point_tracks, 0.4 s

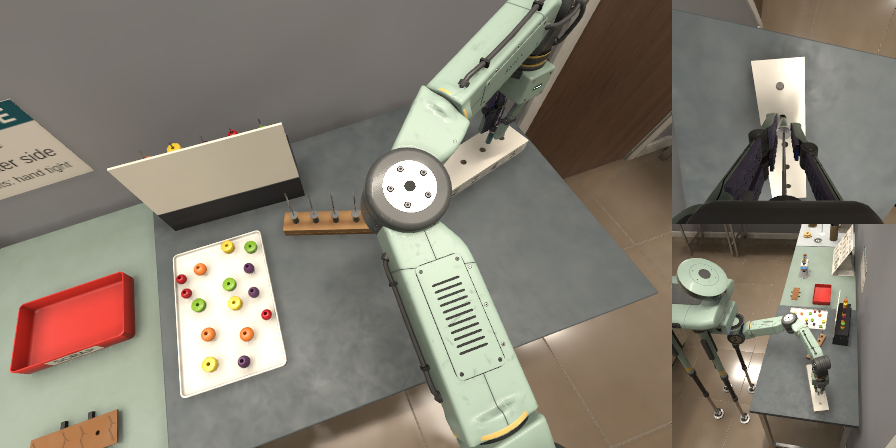R 319 -196 668, 10 49 87, 48 74 -47, 16. Base. Camera 1486, -10 -47 -88
0: (517.2, 72.4, 0.563)
1: (488.2, 119.7, 0.676)
2: (501.0, 130.7, 0.659)
base: (0.000, 0.000, 0.000)

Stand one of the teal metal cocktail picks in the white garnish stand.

0: (535.3, 68.2, 0.584)
1: (504.2, 115.0, 0.696)
2: (516.3, 124.0, 0.682)
